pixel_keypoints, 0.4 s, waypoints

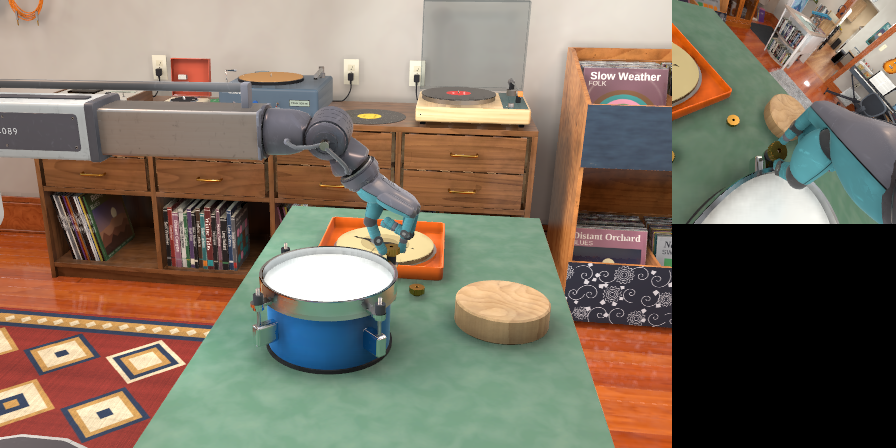R 97 38 1199, -1 93 36, 100 -2 9, 3, tips 10 29 121, 18 63 122, 7 32 71, -8 28 65, -17 31 57. Base. Camera 592, 0 -94 -35

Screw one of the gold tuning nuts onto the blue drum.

R558431500551530504561534496t515531486i503470488m500500500r500500498l500500501 B500500500
